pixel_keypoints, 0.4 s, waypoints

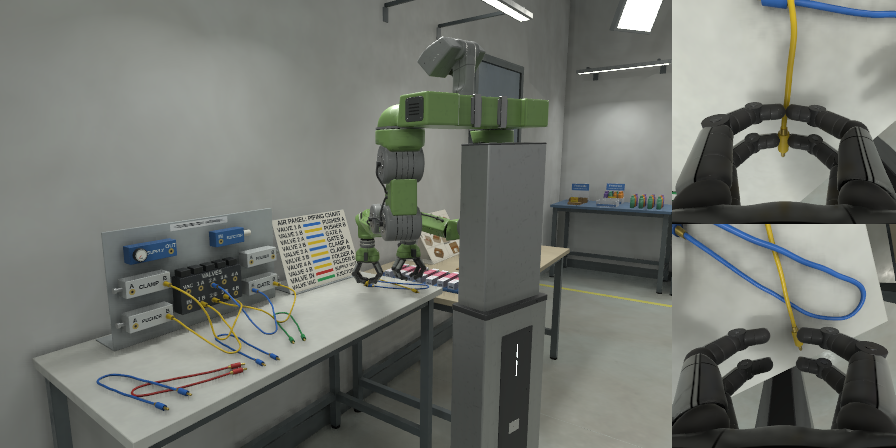R 293 224 1850, 2 99 17, 95 -7 30, 26, tips 19 -21 131, 18 21 131, -18 21 131, -18 -21 131. L 126 236 1813, 2 99 16, 97 1 -22, 0, tips 18 9 131, 18 -7 130, -18 -12 130, -18 12 130. Base. Camera 578, -2 -99 -16

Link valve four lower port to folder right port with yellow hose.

R573536508569581505577578511t500500500i500500500m500500500r500500500 L530543500534587499527587501t500478482i500531473m500530475r500471476 B500500500
